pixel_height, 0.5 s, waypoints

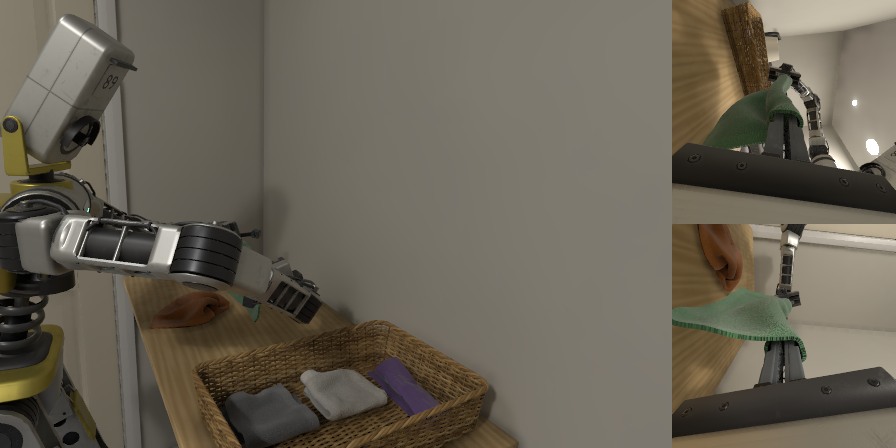R -146 337 1003, -46 1 89, -28 -95 -13, 4. L -251 337 1211, 45 0 -89, -28 -95 -14, 4. Base. Camera 532, 1 21 98, 100 -4 0

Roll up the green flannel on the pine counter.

R276274186494506499496 L249249186505494504498 B500500500
